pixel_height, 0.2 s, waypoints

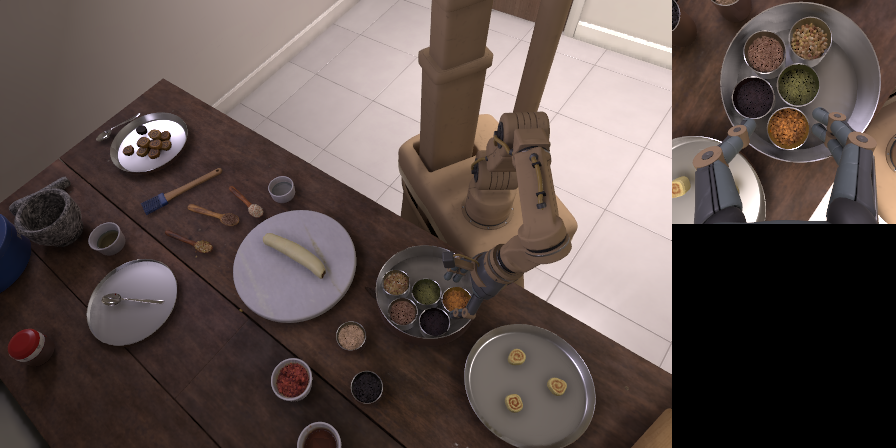R 112 803 353, -47 88 5, 9 0 100, 57, tips 0 -37 122, 10 35 123, -10 36 123. Camera 874, -11 83 54, 99 13 0

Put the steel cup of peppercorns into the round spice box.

R445300091500483503510t500493500i500507500m500507500
